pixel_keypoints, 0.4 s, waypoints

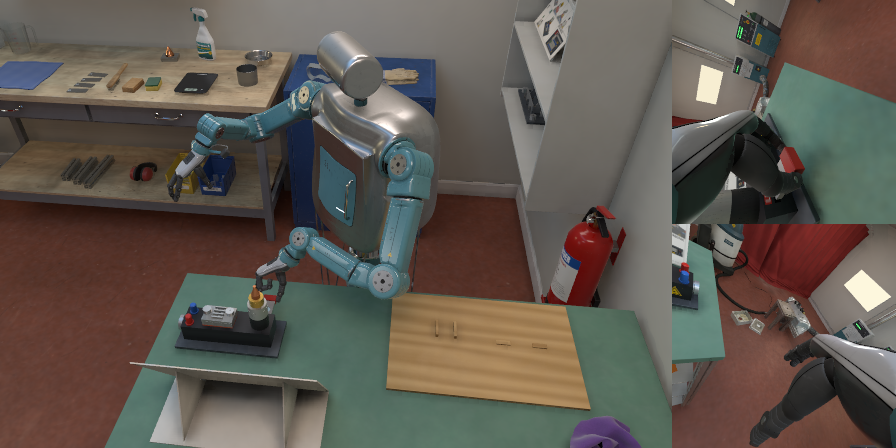R -464 -105 1803, 1 77 64, -84 35 -41, 96, tips 15 -12 123, 21 106 124, 4 106 125. L -198 218 1664, -4 96 27, 99 7 -12, 21, tips 14 -22 124, 14 -70 125, 7 -45 63. Base. Camera 1283, -1 -77 -64

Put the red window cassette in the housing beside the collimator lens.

R350404500 L433554502437610502429610501t502474493i504524492m500500500 B500500500
